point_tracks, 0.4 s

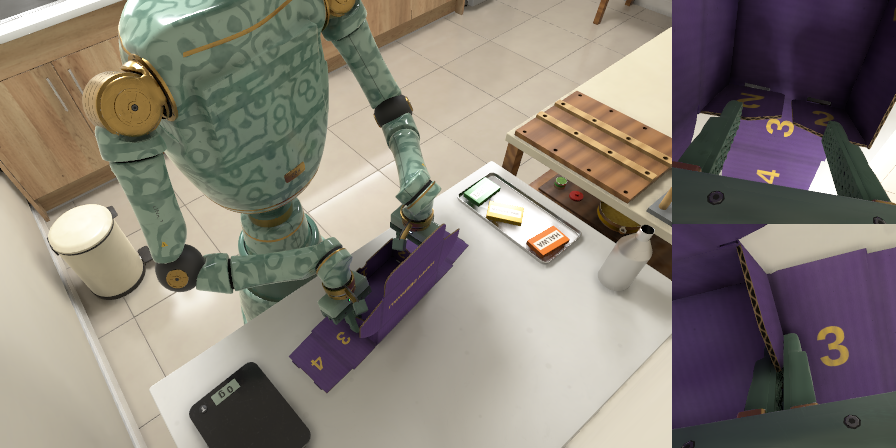R 46 229 1078, 28 76 59, -70 58 -41, 3. L 184 69 1117, 9 63 77, -71 -50 49, 66. Base. Camera 1001, -7 -63 -77
0: (340.7, 288.2, 1.007)
1: (358.8, 320.5, 1.083)
2: (352.0, 327.2, 1.073)
10: (415.4, 219.6, 1.025)
11: (399.1, 242.7, 1.138)
12: (427.9, 262.0, 1.096)
base: (0.000, 0.000, 0.000)

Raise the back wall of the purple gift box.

0: (340.7, 291.5, 1.014)
1: (358.2, 323.7, 1.089)
2: (352.2, 329.6, 1.081)
10: (417.2, 215.3, 1.018)
11: (400.3, 239.1, 1.130)
12: (429.0, 257.1, 1.092)
